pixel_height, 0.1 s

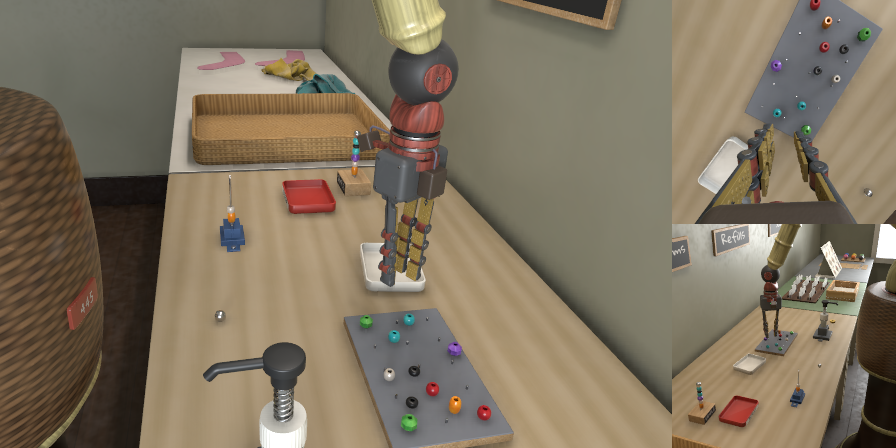R 111 423 681, 0 100 1, -73 0 -69, 28. Camera 531, 2 47 88, 100 -5 0

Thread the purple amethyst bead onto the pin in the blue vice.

R428289096499511499500
